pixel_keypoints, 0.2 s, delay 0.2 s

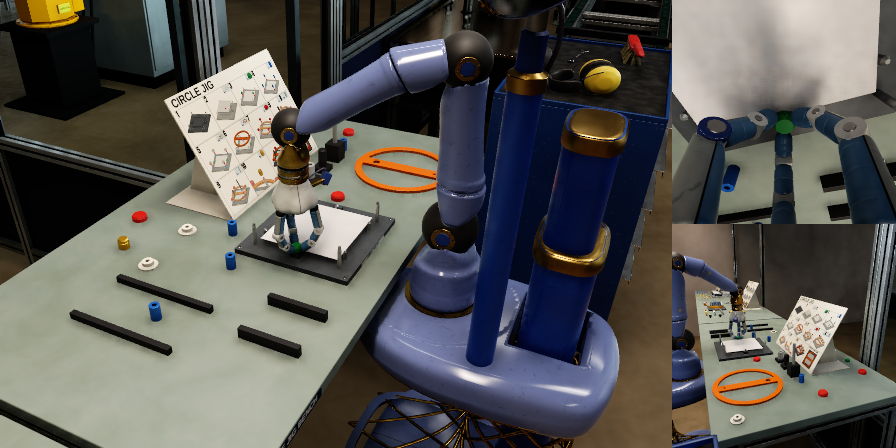R -80 39 1269, 0 85 53, 31 50 -81, 16, tips 0 -16 146, 15 8 146, -14 8 146. Base. Camera 747, 0 -85 -53

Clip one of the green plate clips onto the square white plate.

R457449500456518502463535497t500495500i503502500m496502501 B500500500
